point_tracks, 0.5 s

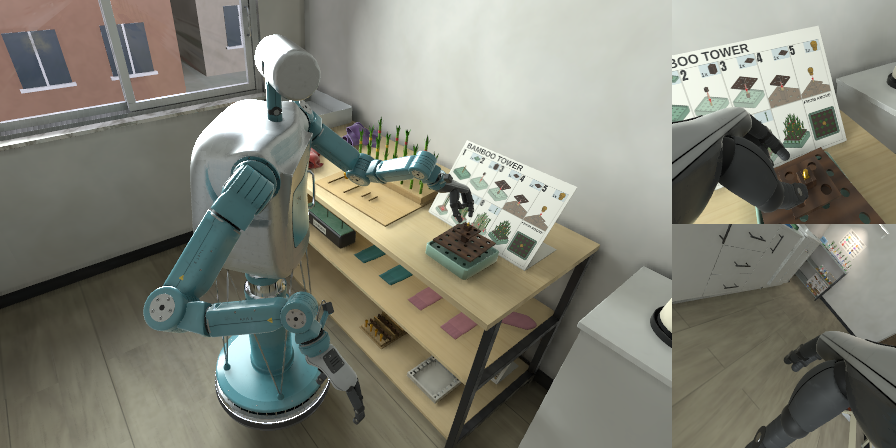R 7 374 899, -3 82 57, 72 41 -55, 96, tips 15 -12 123, 21 106 124, 4 106 125. L 408 -26 1316, 30 94 15, -79 33 -52, 21, tips 15 -22 124, 15 -72 125, 6 -43 74. Base. Camera 879, 2 -82 -57
0: (340.4, 360.8, 0.831)
1: (319.4, 379.4, 0.932)
2: (358.5, 413.8, 0.867)
3: (0.015, -0.012, 0.123)
4: (0.021, 0.106, 0.124)
5: (0.004, 0.106, 0.125)
10: (454.3, 178.4, 1.298)
11: (459.8, 216.8, 1.306)
12: (467.9, 212.8, 1.327)
13: (0.015, -0.022, 0.124)
14: (0.015, -0.072, 0.125)
15: (0.006, -0.043, 0.074)
base: (0.000, 0.000, 0.000)

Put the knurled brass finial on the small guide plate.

0: (340.4, 360.7, 0.831)
1: (319.4, 379.3, 0.932)
2: (358.5, 413.7, 0.867)
10: (435.1, 156.0, 1.350)
11: (438.4, 193.2, 1.365)
12: (446.4, 189.6, 1.386)
14: (0.015, -0.071, 0.125)
15: (0.006, -0.044, 0.073)
